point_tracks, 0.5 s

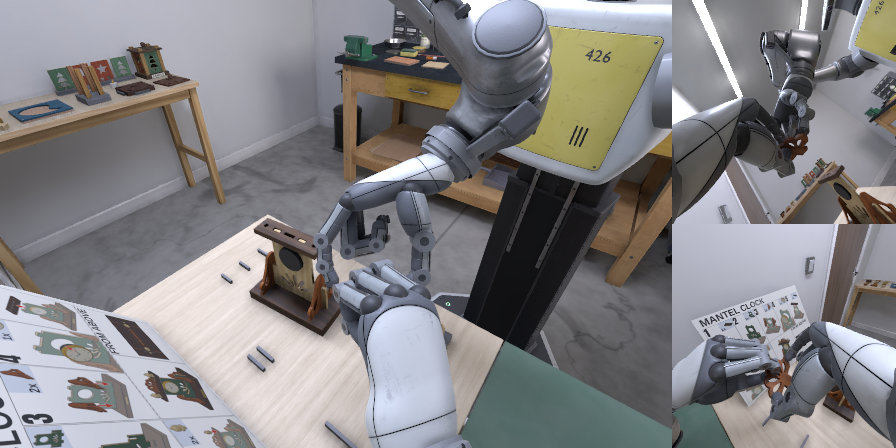R 33 63 356, -14 99 4, -97 -14 18, 37, tips 13 16 128, 16 89 130, 7 48 68, -11 46 61. L 22 74 348, -40 -18 90, -2 98 19, 0, tips 18 -43 122, 20 -58 123, 7 -47 76, -11 -44 67. Base. Camera 539, -2 -79 -61
0: (382.8, 169.2, 0.352)
1: (393.9, 288.3, 0.351)
2: (340.1, 278.9, 0.362)
3: (0.013, 0.016, 0.128)
4: (0.016, 0.089, 0.130)
5: (0.007, 0.048, 0.068)
6: (-0.011, 0.046, 0.061)
10: (434.8, 359.2, 0.240)
11: (356.4, 304.7, 0.350)
12: (357.0, 286.2, 0.346)
13: (0.018, -0.043, 0.122)
14: (0.020, -0.058, 0.123)
15: (0.007, -0.047, 0.076)
16: (-0.011, -0.044, 0.067)
base: (0.000, 0.000, 0.000)

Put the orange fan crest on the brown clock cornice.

0: (383.4, 164.2, 0.352)
1: (396.2, 283.6, 0.351)
2: (339.2, 273.8, 0.362)
3: (0.013, 0.013, 0.130)
4: (0.016, 0.091, 0.133)
6: (-0.011, 0.047, 0.061)
10: (433.4, 358.3, 0.241)
11: (355.7, 304.1, 0.350)
12: (356.3, 285.7, 0.347)
13: (0.020, -0.055, 0.117)
14: (0.022, -0.049, 0.118)
15: (0.007, -0.047, 0.071)
16: (-0.011, -0.045, 0.061)
